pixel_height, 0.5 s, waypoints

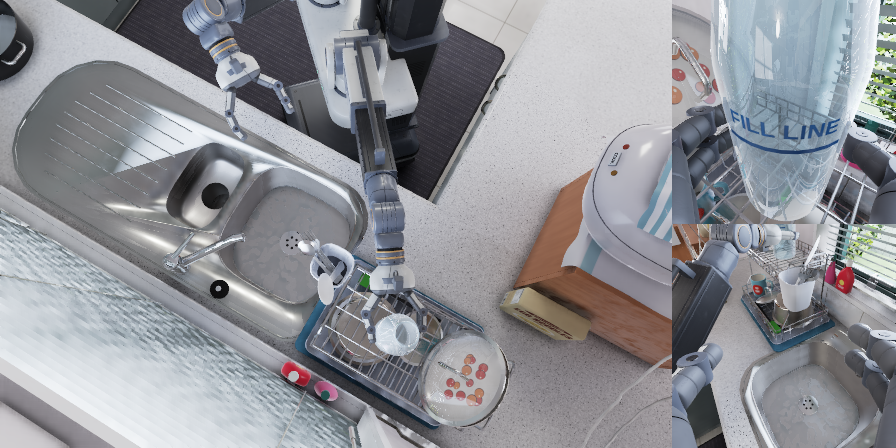R -151 983 454, 49 40 -78, -85 0 -53, 100, tips 0 -59 146, 12 58 147, -12 58 147. L 129 1041 0, 8 23 -97, -100 1 -7, 75, tips 0 49 146, 12 -43 147, -12 -43 147. Camera 1545, 0 98 22, 100 0 0

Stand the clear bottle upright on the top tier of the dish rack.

R264119562500500500501t500500500i500500500m500500500 L394333495501500499485t500497500i500503500m500503500
